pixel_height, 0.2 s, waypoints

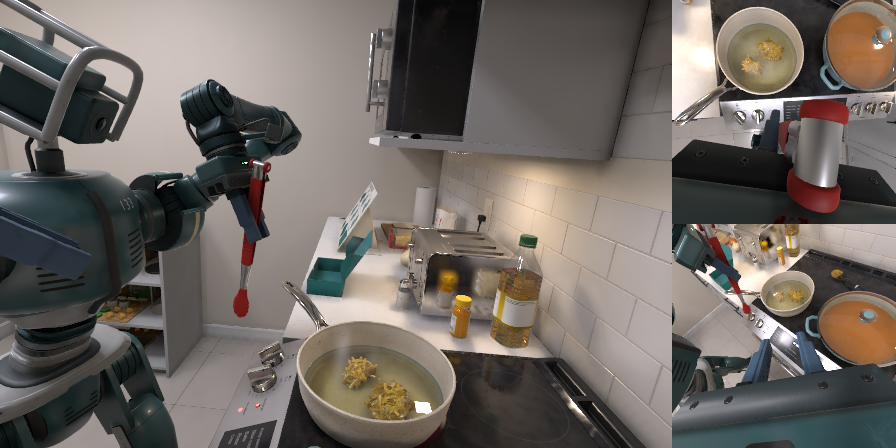R -210 101 259, 55 61 57, 73 -1 -68, 36. L -115 152 527, 40 90 -15, -33 -1 -94, 13. Base. Camera 470, 1 24 97, 100 -6 0

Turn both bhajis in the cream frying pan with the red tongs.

R060252369 L257231319500500500495 B500500500
